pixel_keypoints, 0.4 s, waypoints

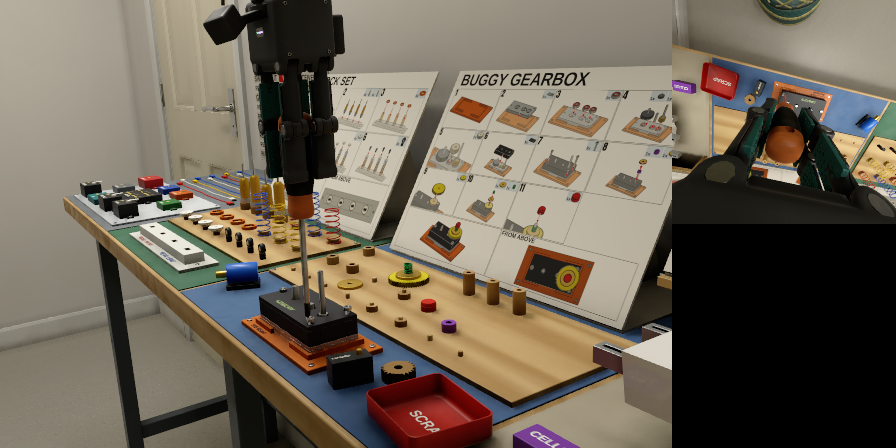R -34 -62 648, 7 97 24, -45 -18 87, 30. Camera 291, -6 -97 -24

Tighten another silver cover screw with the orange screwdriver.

R455206498462405503467396496
